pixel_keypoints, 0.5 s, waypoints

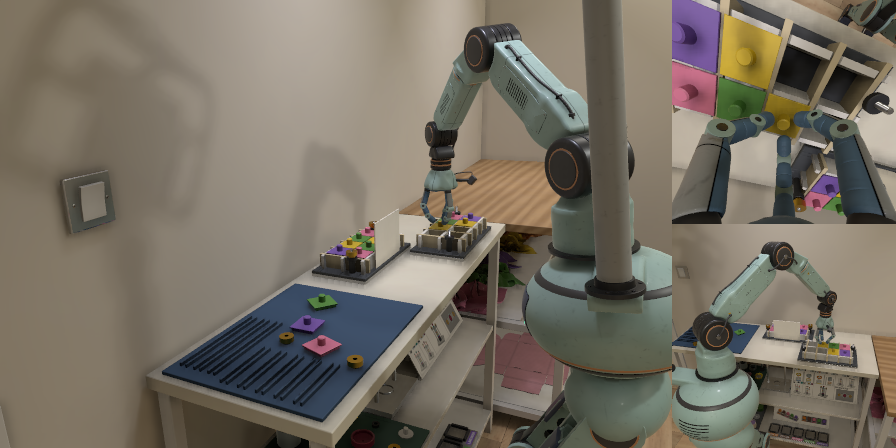R 311 -17 1660, 5 96 28, -63 25 -73, 27, tips 0 -21 146, 18 11 146, -19 11 146. Base. Camera 537, -4 -96 -28

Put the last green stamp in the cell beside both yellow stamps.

R595404468600463471590469466t500498500i502501500m499501500 B500500500
